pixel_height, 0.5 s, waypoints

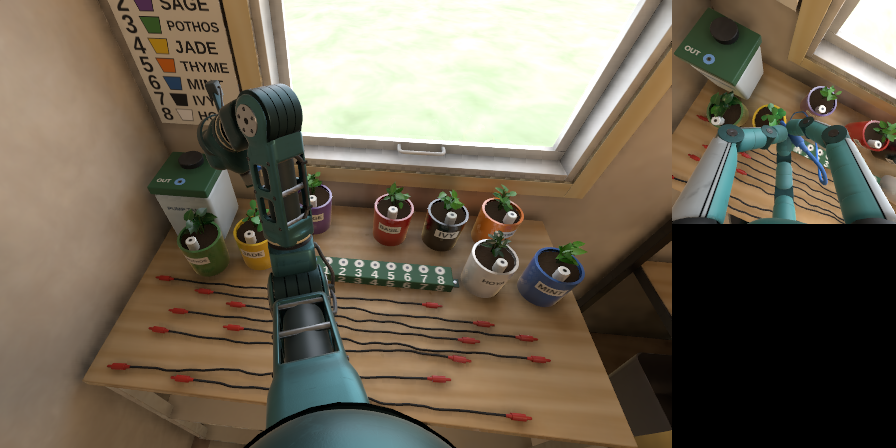R -173 394 498, -9 84 54, 98 16 -9, 2, tips 0 -4 144, 10 6 151, -10 6 150. Base. Head 6 48. Camera 712, 0 75 66, 100 0 0

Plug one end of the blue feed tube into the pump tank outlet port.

R260234240470508533522t500500500i465480468m535480467
